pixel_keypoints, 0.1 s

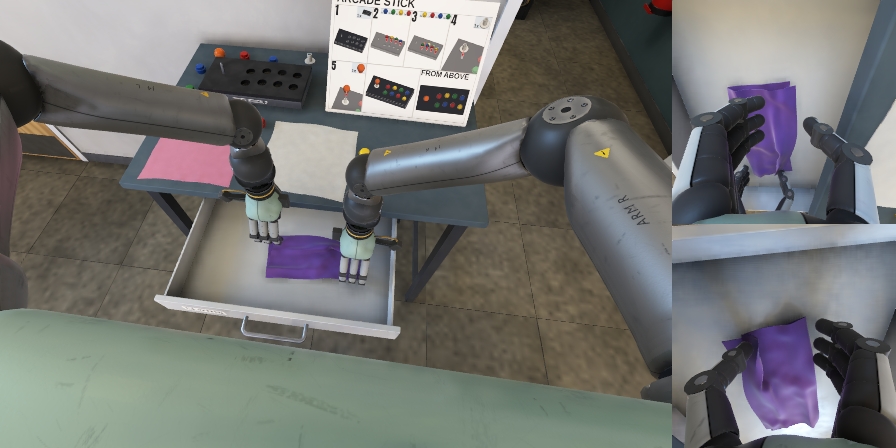R 47 97 801, -2 58 81, -15 80 -58, 71, tips 0 -46 145, 23 44 147, 0 42 146, -23 43 147. L -152 4 776, 0 51 86, 15 -85 50, 44, tips 0 32 145, 23 -30 147, 0 -30 147, -23 -31 147. Base. Head 8 60. Camera 1476, 0 -50 -87

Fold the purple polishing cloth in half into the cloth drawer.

R522506510519535498516571504t500508500i500488500m500488500r500488500 L427459500440483502434520498t500501500i500500500m500499499r500500500 B500500500 E500499
